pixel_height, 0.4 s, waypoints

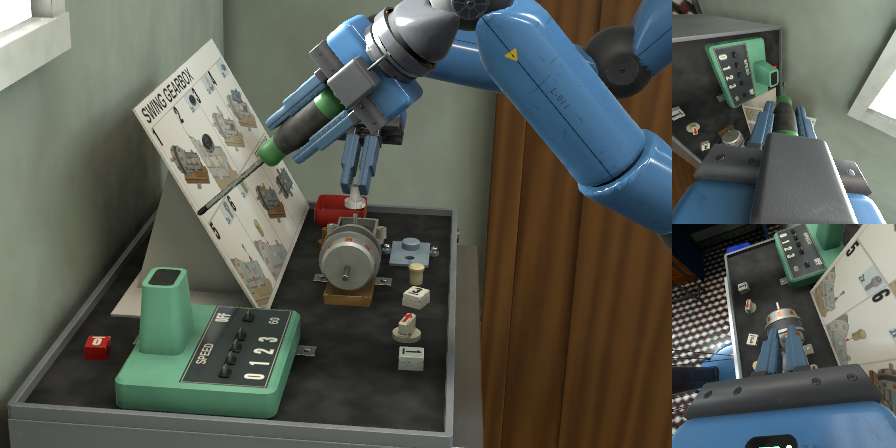R 33 455 1374, -17 69 -71, -97 0 23, 12. L -35 296 1038, -70 67 25, -63 -74 23, 30. Base. Camera 596, 1 35 94, 100 -2 0

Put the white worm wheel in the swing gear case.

R355181133500496501488 L294132300500500500470 B500500500
